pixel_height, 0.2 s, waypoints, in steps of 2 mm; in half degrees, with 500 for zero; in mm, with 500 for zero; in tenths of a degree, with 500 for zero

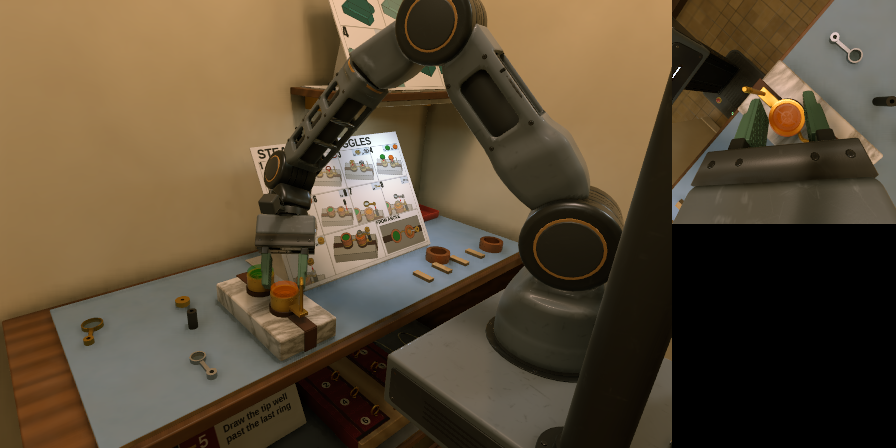R -73 335 604, 1 77 -64, -100 0 -2, 45. Base. Camera 1291, 1 36 93, 100 -3 0

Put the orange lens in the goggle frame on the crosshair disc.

R283265491500501501495 B500500500
